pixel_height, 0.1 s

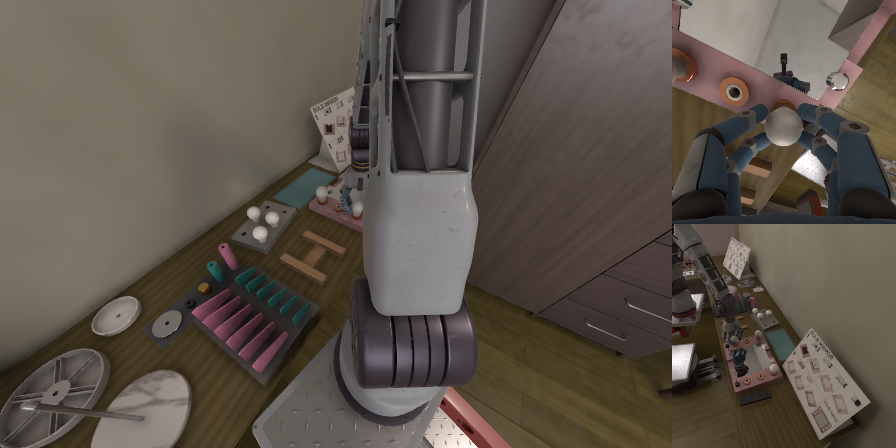R 72 494 563, 0 100 0, 100 0 -9, 31, tips 19 -25 146, 18 23 146, -18 23 146, -18 -23 146. Base. Camera 571, 0 72 70, 100 0 0

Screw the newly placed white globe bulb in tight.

R357205077500500500504t500498500i500502500m500505500r500498500 B500500500
